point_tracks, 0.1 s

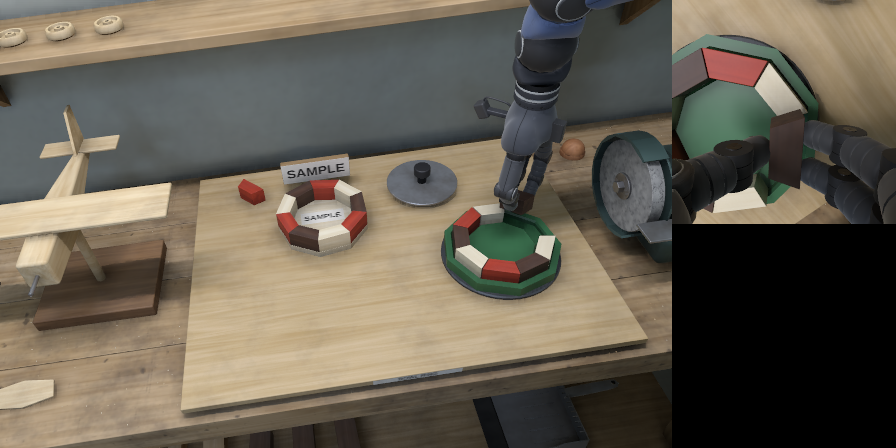R 296 -51 920, 7 72 70, 58 -60 55, 19, tips 0 -20 176, 15 21 178, -15 22 178. Base. Camera 737, -8 -72 -69
0: (527.2, 131.5, 0.836)
1: (510.2, 198.9, 0.909)
2: (519.8, 185.4, 0.930)
3: (0.000, -0.020, 0.176)
4: (0.015, 0.021, 0.178)
5: (-0.015, 0.022, 0.178)
base: (0.000, 0.000, 0.000)

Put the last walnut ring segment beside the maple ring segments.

0: (533.3, 131.9, 0.840)
1: (518.9, 196.1, 0.917)
2: (524.6, 187.5, 0.931)
3: (0.000, -0.011, 0.173)
4: (0.015, 0.013, 0.176)
5: (-0.015, 0.014, 0.175)
